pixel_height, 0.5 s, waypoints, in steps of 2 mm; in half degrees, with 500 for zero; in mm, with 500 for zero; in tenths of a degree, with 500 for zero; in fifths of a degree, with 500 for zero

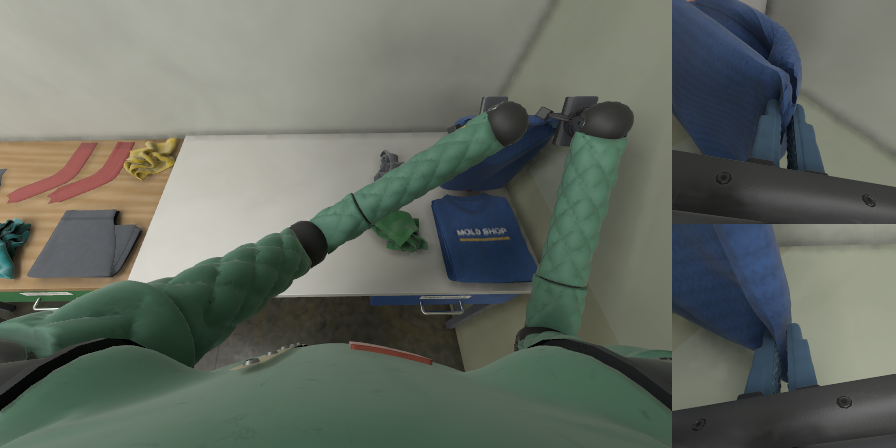R 599 485 630, 26 55 79, 0 -82 57, 7. L 396 485 631, 26 55 79, 0 -82 57, 8. Base. Head 0 58. Camera 1674, 0 85 52, 100 1 0

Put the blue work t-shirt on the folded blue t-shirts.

R540191521494501500499 L471191521494500501499 B500500500 E500500
